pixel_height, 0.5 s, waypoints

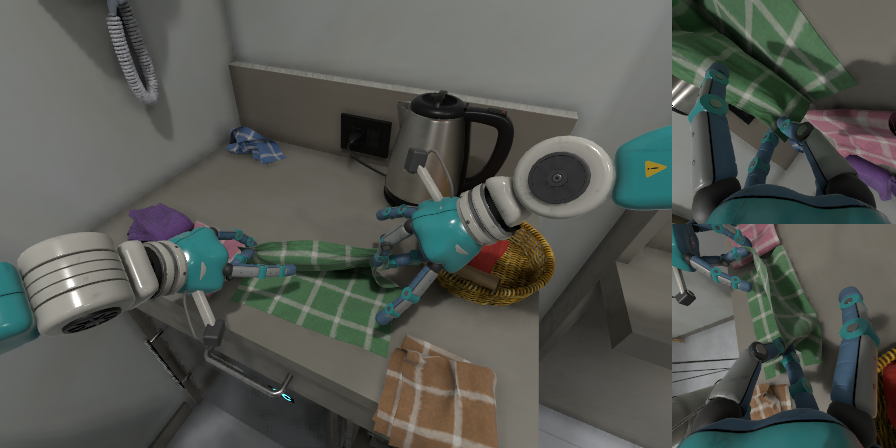R 62 311 281, -64 73 22, 76 64 8, 0, tips 0 -4 124, 76 0 122, 0 4 127, -75 0 122. L -131 343 323, 42 57 70, -23 82 -53, 0, tips 0 -1 123, 76 0 122, 0 -9 126, -83 0 119. Base. Head 13 41. Camera 533, 0 66 75, 100 0 0

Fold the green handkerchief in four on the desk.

R382258225516477483500t500521487i500500500m500466477r500500500 L247247196499500501500t500486490i500500500m500527482r498500499 B500500500 E501500
